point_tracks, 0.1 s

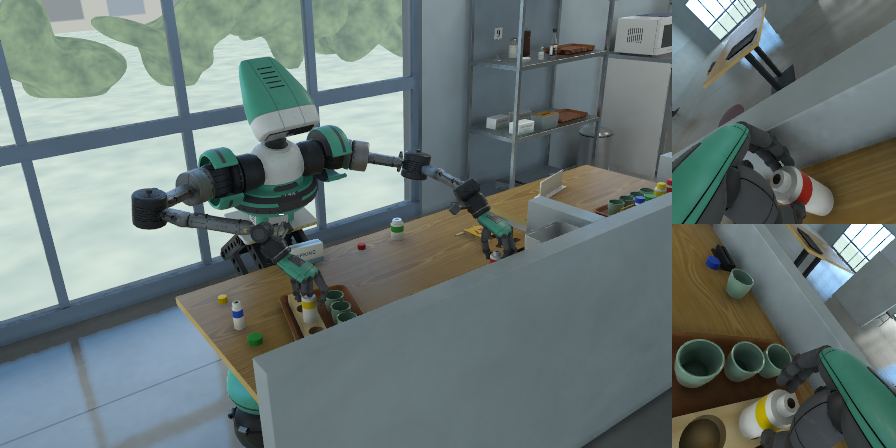R -70 202 1628, 12 93 35, 90 5 -43, 49, tips 15 14 125, 23 79 126, 7 78 125, -10 41 61, -22 40 55. L 485 100 1810, 12 93 34, -73 -15 66, 36, tips 15 -17 124, 24 -69 125, 6 -68 125, -10 -40 66, -21 -39 60. Base. Camera 913, -6 -92 -39
0: (302.8, 257.3, 1.586)
1: (297.8, 296.4, 1.643)
2: (320.3, 299.0, 1.613)
3: (0.015, 0.014, 0.125)
4: (0.023, 0.079, 0.126)
5: (0.007, 0.078, 0.125)
6: (-0.010, 0.041, 0.061)
7: (-0.022, 0.040, 0.055)
10: (495.5, 218.8, 1.769)
11: (488.2, 254.5, 1.829)
12: (505.2, 257.9, 1.791)
13: (0.015, -0.017, 0.124)
14: (0.024, -0.069, 0.125)
15: (0.006, -0.068, 0.125)
16: (-0.010, -0.040, 0.066)
17: (-0.021, -0.039, 0.060)
base: (0.000, 0.000, 0.000)

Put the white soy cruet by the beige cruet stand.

0: (302.7, 257.3, 1.586)
1: (297.9, 296.4, 1.643)
2: (320.3, 299.0, 1.613)
3: (0.015, 0.015, 0.125)
6: (-0.010, 0.039, 0.063)
7: (-0.022, 0.040, 0.058)
10: (495.4, 218.8, 1.769)
11: (490.7, 255.0, 1.823)
12: (502.6, 257.4, 1.797)
13: (0.016, -0.029, 0.122)
14: (0.023, -0.065, 0.124)
15: (0.006, -0.065, 0.124)
16: (-0.010, -0.040, 0.063)
17: (-0.021, -0.039, 0.057)
